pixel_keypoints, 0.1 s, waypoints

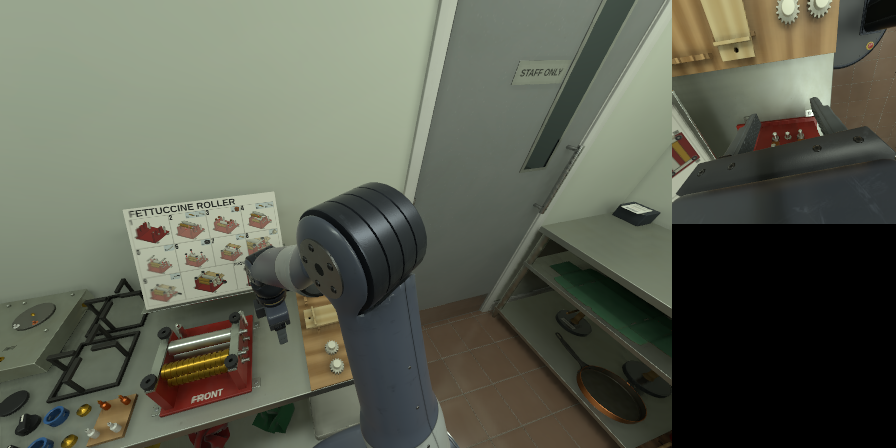R -150 268 642, -1 81 59, 40 54 -74, 74. Base. Camera 749, 0 -81 -59

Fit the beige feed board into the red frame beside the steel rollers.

R457595566457614561466660557 B500500500
